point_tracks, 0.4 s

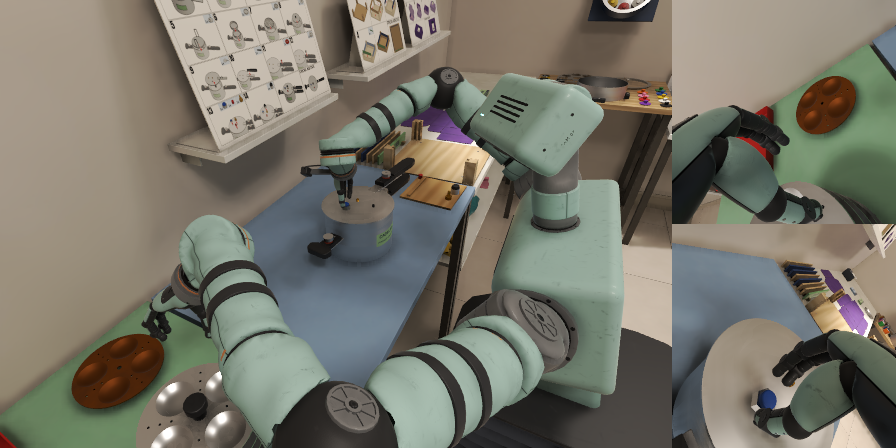R 23 -65 1008, 6 83 56, 23 -56 80, 34, tips 13 17 104, 20 63 105, 5 63 105. L -236 169 609, 5 83 56, 99 1 -11, 59, tips 12 -4 104, 18 -75 105, 3 -76 105. Base. Camera 685, -5 -83 -56
0: (341.5, 155.6, 0.941)
1: (341.5, 203.4, 0.987)
2: (345.8, 192.9, 1.030)
3: (0.013, 0.017, 0.104)
4: (0.020, 0.063, 0.105)
5: (0.005, 0.063, 0.105)
10: (162.4, 273.0, 0.541)
11: (209.7, 331.3, 0.604)
12: (161.8, 329.5, 0.613)
13: (0.012, -0.004, 0.104)
14: (0.018, -0.075, 0.105)
15: (0.003, -0.076, 0.105)
base: (0.000, 0.000, 0.000)

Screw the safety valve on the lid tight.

0: (341.6, 160.2, 0.949)
1: (350.0, 206.1, 0.997)
2: (337.9, 198.3, 1.034)
4: (0.020, 0.061, 0.105)
5: (0.005, 0.062, 0.105)
10: (162.5, 272.9, 0.542)
11: (209.8, 331.2, 0.605)
12: (161.8, 329.5, 0.613)
13: (0.012, -0.003, 0.104)
14: (0.018, -0.076, 0.105)
